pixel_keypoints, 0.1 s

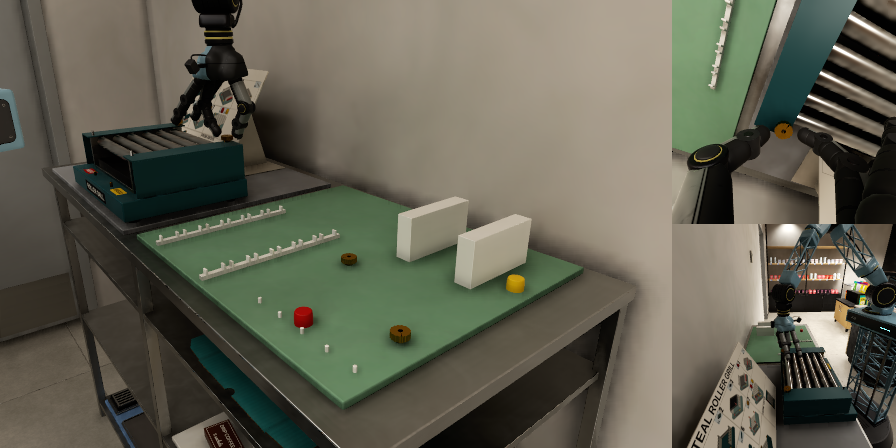R -246 -217 1166, 1 93 36, -86 -18 48, 36, tips 0 -31 176, 30 125 157, 0 29 178, -30 124 157. Base. Camera 384, 0 -93 -36

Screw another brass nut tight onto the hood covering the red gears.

R386272500404355510377354491t500500500i500500500m500500500r500500500
